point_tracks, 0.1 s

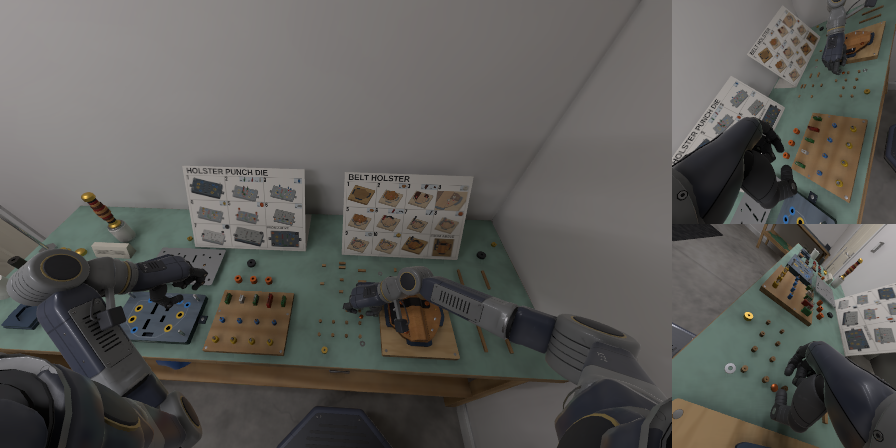R 77 271 759, 0 67 75, -99 -12 10, 12, tips 17 28 106, 17 66 107, 7 43 74, -10 40 66, -21 39 60. L -338 161 576, 0 67 75, -67 55 -50, 10, tips 17 -29 107, 18 -65 108, 6 -44 74, -10 -40 66, -22 -39 59. Base. Head 3 48. Camera 769, 0 -67 -74
0: (363.9, 294.4, 0.670)
1: (365.6, 313.2, 0.758)
2: (355.2, 311.6, 0.761)
3: (0.017, 0.028, 0.106)
4: (0.017, 0.066, 0.107)
5: (0.007, 0.043, 0.074)
6: (-0.010, 0.040, 0.066)
7: (-0.021, 0.039, 0.060)
10: (161.2, 264.9, 0.486)
11: (181.7, 297.7, 0.568)
12: (194.3, 288.5, 0.583)
13: (0.017, -0.029, 0.107)
14: (0.018, -0.065, 0.108)
15: (0.006, -0.044, 0.074)
16: (-0.010, -0.040, 0.066)
17: (-0.022, -0.039, 0.059)
base: (0.000, 0.000, 0.000)
head: (0.052, 0.838)

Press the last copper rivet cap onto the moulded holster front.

0: (363.9, 294.4, 0.670)
1: (365.7, 313.1, 0.758)
2: (355.3, 311.5, 0.761)
6: (-0.010, 0.040, 0.065)
10: (161.2, 264.8, 0.486)
11: (181.7, 297.7, 0.568)
12: (194.4, 288.5, 0.583)
16: (-0.010, -0.040, 0.065)
17: (-0.021, -0.039, 0.059)
head: (0.054, 0.838)
